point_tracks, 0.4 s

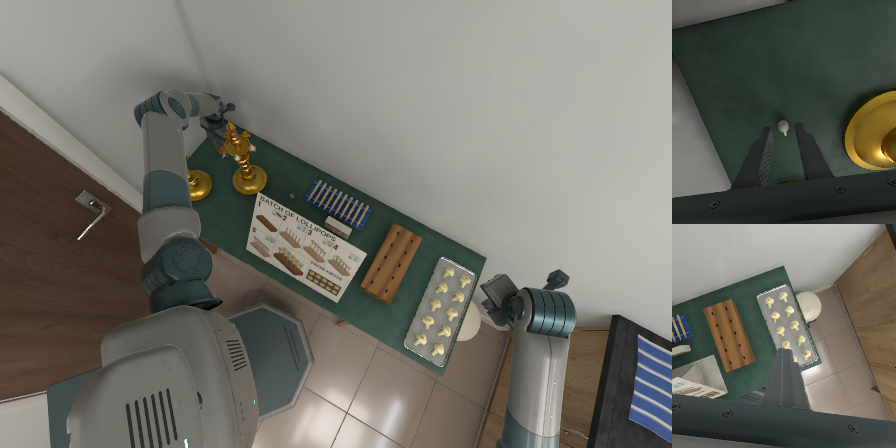R 373 195 752, 14 20 97, 52 81 -25, 0. L -489 -318 1339, -15 43 89, 85 52 -11, 34. Base. Camera 1227, 9 -34 -94
0: (507.8, 305.8, 0.636)
1: (485.4, 299.5, 0.754)
2: (490.7, 306.7, 0.749)
10: (217.0, 130.5, 1.233)
11: (227.3, 152.9, 1.336)
12: (217.4, 146.8, 1.342)
base: (0.000, 0.000, 0.000)

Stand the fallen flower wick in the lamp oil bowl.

10: (218.4, 133.6, 1.252)
11: (228.4, 155.4, 1.356)
12: (218.6, 149.4, 1.362)
